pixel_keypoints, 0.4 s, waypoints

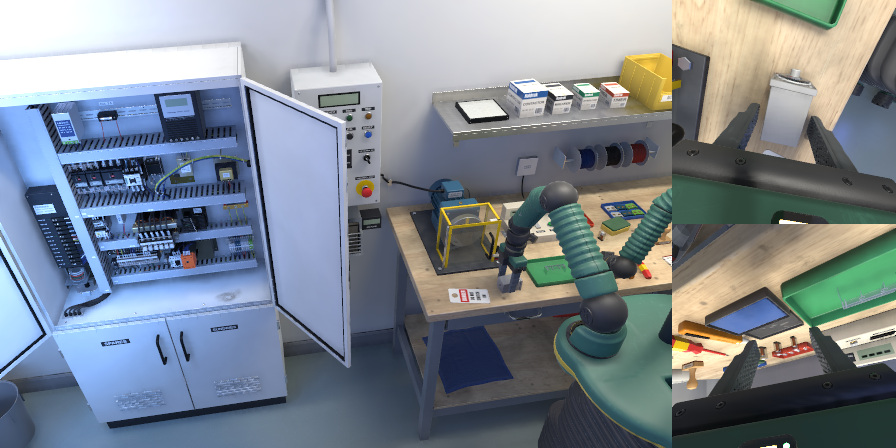R 929 140 1895, 15 2 99, -99 -7 15, 66. L 610 208 1890, 2 80 60, 24 58 -78, 64. Base. Camera 2259, -3 -80 -60

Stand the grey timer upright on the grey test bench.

R768559500 L688548512675598503664575503 B500500500
